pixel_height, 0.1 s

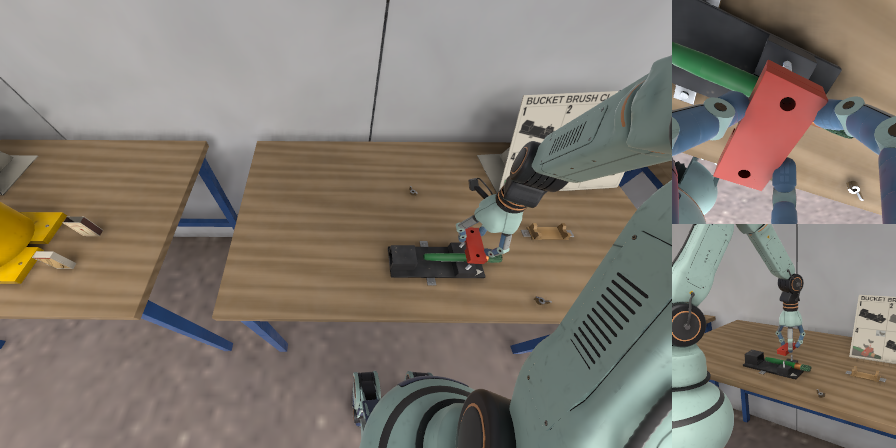R 358 584 334, 0 100 0, 100 0 -10, 49, tips 0 -34 147, 22 16 147, -31 19 147. Base. Camera 699, 0 84 54, 100 0 0

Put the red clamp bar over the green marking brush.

R478239111500499499485t500514496i498490498m503492499 B500500500
